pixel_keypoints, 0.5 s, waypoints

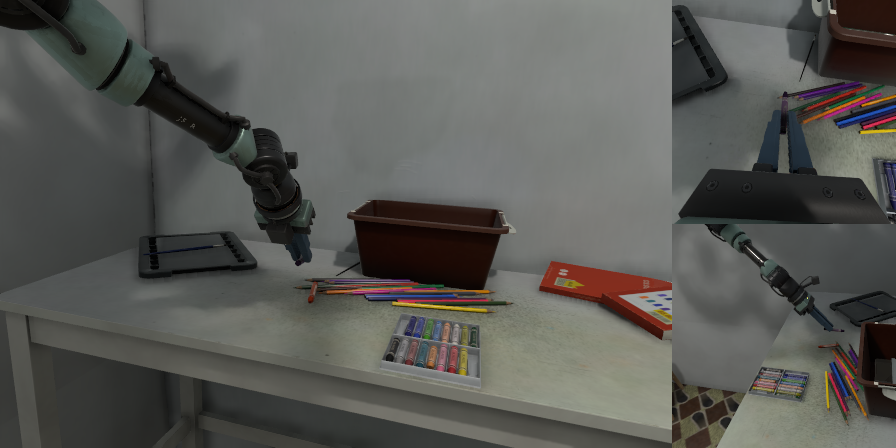R -60 53 775, 15 56 81, 97 9 -24, 9. Camera 1154, 4 -98 -21

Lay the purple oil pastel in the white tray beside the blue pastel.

R534512316535588329551591328
